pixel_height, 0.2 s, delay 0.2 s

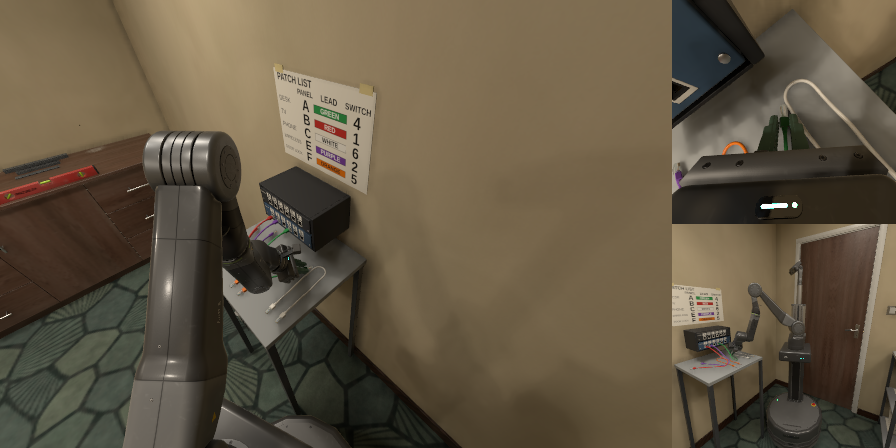R -112 696 546, 50 76 42, 34 27 -90, 15. Base. Head -67 42. Camera 718, 0 67 74, 100 0 0

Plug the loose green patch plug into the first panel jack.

R302266025501500500495 B500500500
